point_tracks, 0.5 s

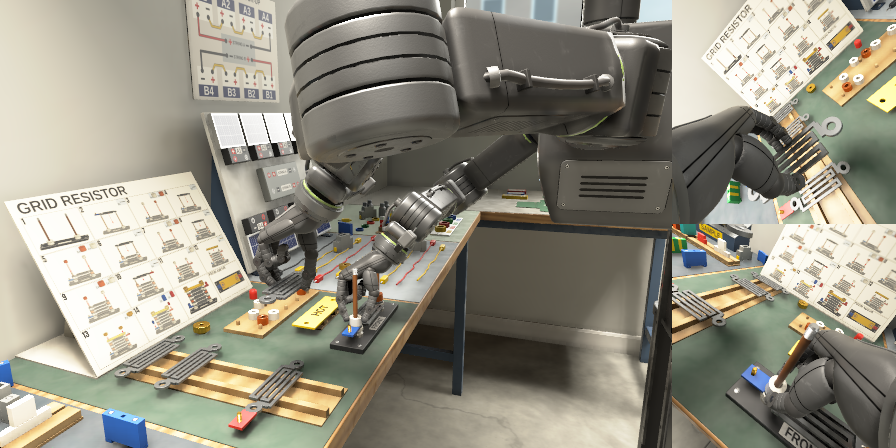R 33 158 826, -6 99 -12, -97 -3 23, 11, tips 14 22 105, 13 54 105, 6 38 53, -8 36 47, -18 35 43. L -65 79 667, 1 98 20, 92 7 -39, 34, tips 13 -16 104, 20 -63 105, 5 -63 105, -8 -35 47, -17 -32 45. Base. Camera 378, -2 -98 -22
0: (357.6, 245.2, 0.841)
1: (363.0, 315.3, 0.823)
2: (345.0, 314.0, 0.830)
3: (0.014, 0.022, 0.105)
4: (0.013, 0.054, 0.105)
5: (0.006, 0.038, 0.053)
6: (-0.008, 0.036, 0.047)
7: (-0.018, 0.035, 0.043)
10: (285.7, 194.2, 0.643)
11: (306.1, 281.9, 0.657)
12: (271.7, 277.4, 0.678)
13: (0.013, -0.016, 0.104)
14: (0.020, -0.063, 0.105)
15: (0.005, -0.063, 0.105)
16: (-0.008, -0.035, 0.047)
17: (-0.017, -0.032, 0.045)
base: (0.000, 0.000, 0.000)

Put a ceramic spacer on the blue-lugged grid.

0: (336.0, 216.7, 0.899)
1: (346.5, 281.6, 0.880)
2: (320.6, 280.7, 0.889)
3: (0.013, 0.011, 0.105)
4: (0.012, 0.067, 0.105)
5: (0.005, 0.037, 0.062)
6: (-0.008, 0.034, 0.052)
7: (-0.018, 0.033, 0.047)
10: (334.4, 183.9, 0.745)
11: (346.7, 259.6, 0.762)
12: (324.1, 257.1, 0.777)
13: (0.015, -0.040, 0.097)
14: (0.019, -0.050, 0.103)
15: (0.004, -0.050, 0.101)
16: (-0.009, -0.035, 0.047)
